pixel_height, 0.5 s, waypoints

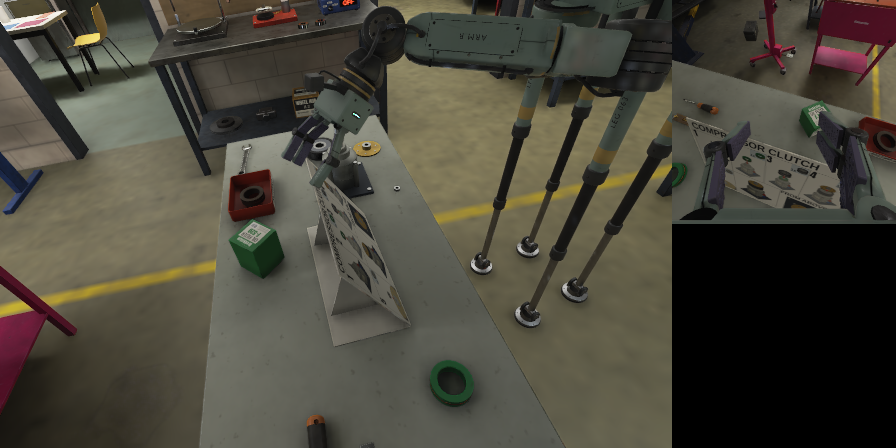R -95 356 521, -62 69 -37, -50 2 86, 84. Base. Camera 638, -8 69 72, 99 11 0

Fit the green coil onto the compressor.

R385221283497477503500 B500500500
